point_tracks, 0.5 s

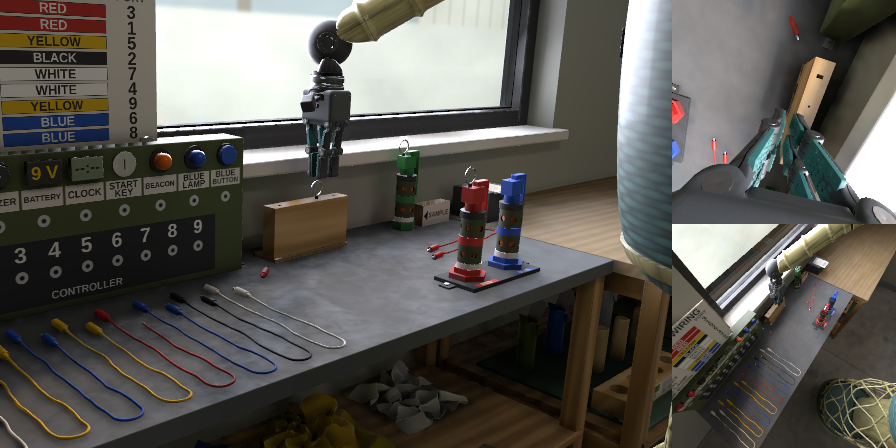R -24 -107 1432, -5 97 24, -73 -20 66, 10. Base. Camera 423, 5 -97 -24
0: (325.2, 103.0, 1.403)
1: (328.1, 167.9, 1.422)
2: (316.8, 165.6, 1.442)
base: (0.000, 0.000, 0.000)

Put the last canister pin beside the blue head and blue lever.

0: (311.2, 119.2, 1.434)
1: (314.2, 182.5, 1.454)
2: (303.3, 179.9, 1.473)
